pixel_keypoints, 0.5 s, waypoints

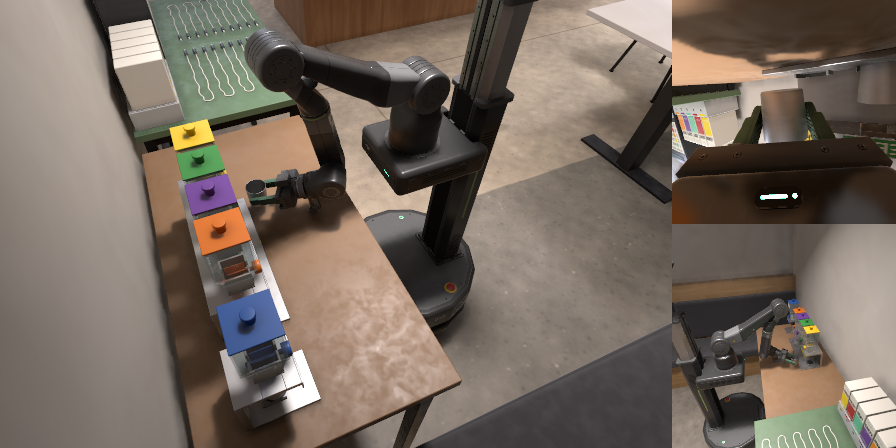R -224 -87 1199, -96 12 27, -9 75 -65, 54. Base. Camera 912, -1 -65 -76

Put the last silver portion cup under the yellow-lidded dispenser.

R438461499401460493397484499 B500500500
